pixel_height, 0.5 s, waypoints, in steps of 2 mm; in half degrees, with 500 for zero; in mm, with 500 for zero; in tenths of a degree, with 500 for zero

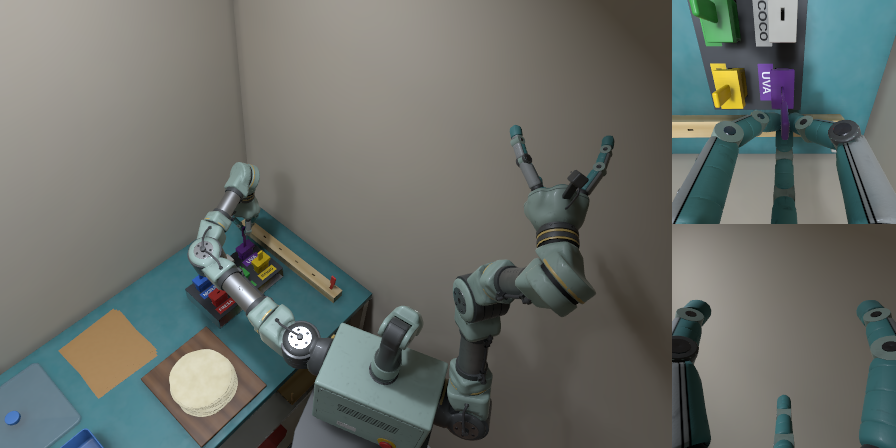R 400 551 638, 16 -18 97, 90 44 -6, 142, tips 0 -82 147, 71 41 147, -71 41 147. L -211 1345 1097, -4 100 -5, -98 -3 20, 3, tips 0 11 145, 9 -5 146, -7 -3 145. Base. Camera 1533, 5 76 64, 100 -7 0

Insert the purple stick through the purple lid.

R552153491i500500500m500500500 L245233084506500497497t501488493i487513490m509505495 B501500500
